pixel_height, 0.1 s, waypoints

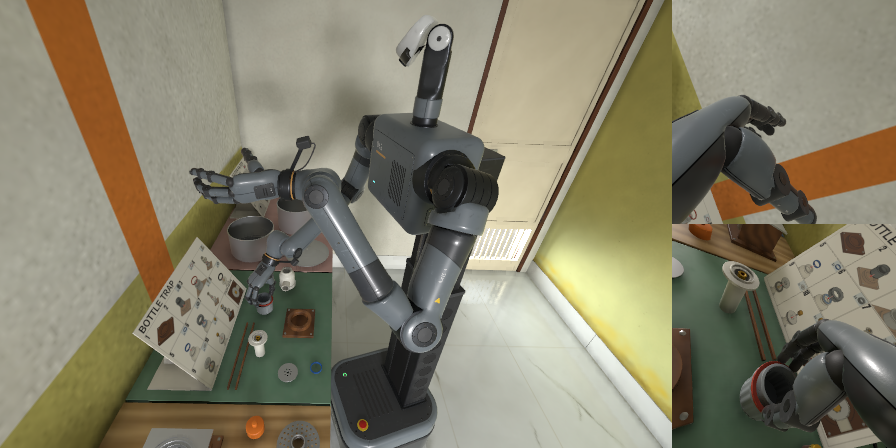R -238 851 797, 0 100 -1, -67 0 -74, 55, tips 17 11 123, 27 83 125, 6 82 124, -13 42 56. L -230 251 607, -75 -14 65, 66 -22 71, 96, tips 17 13 122, 29 -106 123, 6 -107 125, -18 -107 121. Base. Camera 930, 2 54 84, 100 -4 0

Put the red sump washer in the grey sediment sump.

R263298071500500499486t501509499i500495500m500495499r500500500 L222164678 B500500501
